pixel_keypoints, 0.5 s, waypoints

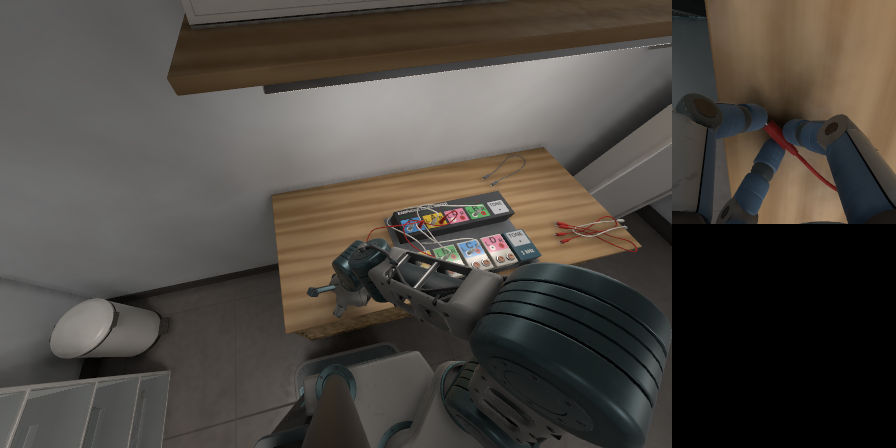R 38 209 658, 0 50 86, 51 -74 43, 120, tips 0 -33 157, 12 0 159, 0 106 151, -12 0 159. Base. Head 78 60. Camera 695, 0 -50 -87

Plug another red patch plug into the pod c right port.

R514586477509644469515567492t500500500i483500490m500500500r518500490 B500500500
